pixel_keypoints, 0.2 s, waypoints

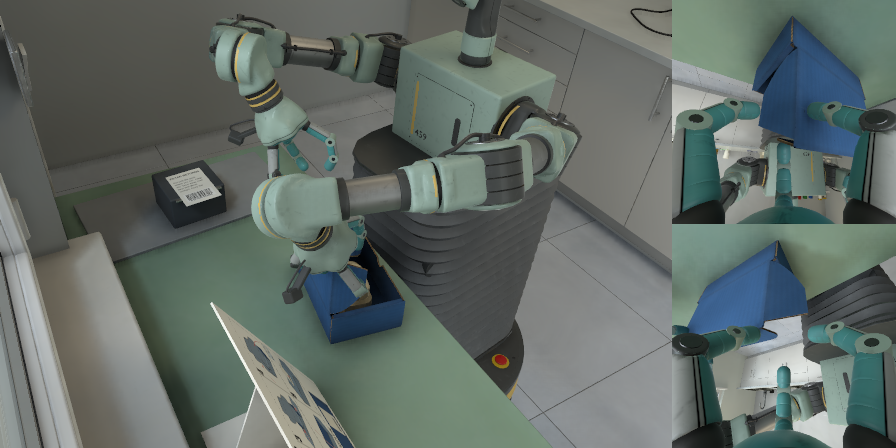R -46 -91 1104, 44 74 51, 55 -67 49, 59, tips 0 -37 139, 33 19 140, -33 19 139. L 17 67 984, 32 38 87, -95 14 29, 58, tips 0 37 139, 32 -19 139, -32 -19 139. Base. Camera 839, 4 -78 -63

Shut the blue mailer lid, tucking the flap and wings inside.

R440342500461444501484406499t500500500i500500500m499500500 L484522501488565500531558501t500500499i500500500m501503500 B500500500
